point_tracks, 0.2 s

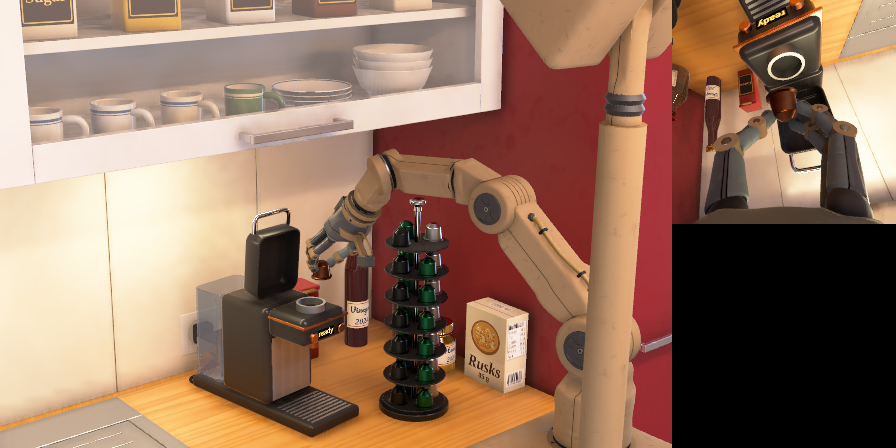R -20 62 1859, -44 62 65, -83 -1 -55, 16, tips 0 -16 122, 10 18 123, -10 11 121. Camera 1767, 0 -96 -28
0: (355.1, 214.9, 1.781)
1: (331.7, 260.2, 1.869)
2: (313.6, 260.3, 1.849)
3: (0.000, -0.016, 0.122)
4: (0.010, 0.018, 0.123)
5: (-0.010, 0.011, 0.121)

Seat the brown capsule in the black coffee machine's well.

0: (346.5, 225.8, 1.788)
1: (319.3, 270.1, 1.872)
2: (308.6, 270.2, 1.860)
3: (0.000, -0.008, 0.119)
4: (0.010, 0.008, 0.120)
5: (-0.010, 0.010, 0.121)
